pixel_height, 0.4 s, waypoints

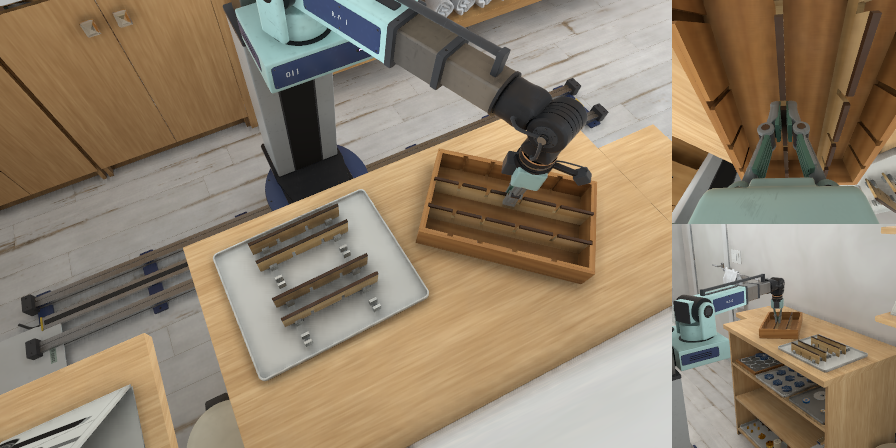R 344 777 473, 0 100 0, -29 0 -96, 5. Base. Camera 831, -3 88 47, 100 4 0

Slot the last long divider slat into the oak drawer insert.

R509198047500500500520 B500500500
